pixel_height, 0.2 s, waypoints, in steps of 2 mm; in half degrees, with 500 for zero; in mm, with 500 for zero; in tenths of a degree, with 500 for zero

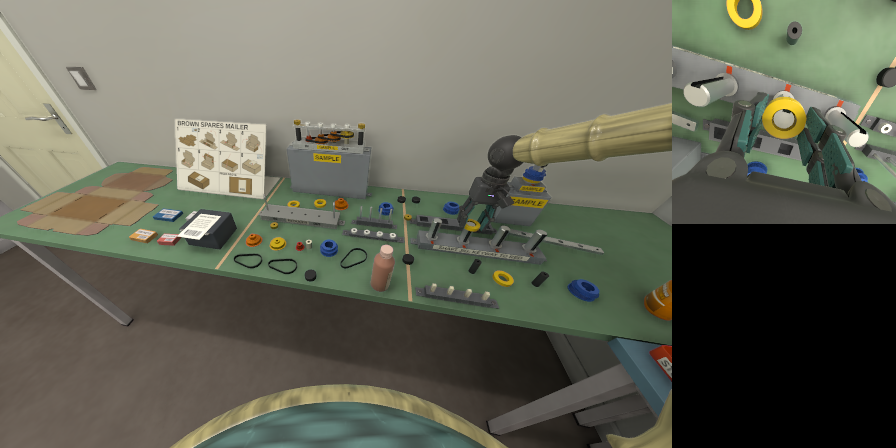R 445 468 563, 0 100 0, -98 0 19, 51. Base. Camera 1455, 0 65 76, 100 0 0

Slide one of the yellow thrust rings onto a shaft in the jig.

R470223489500500500495 B500500500
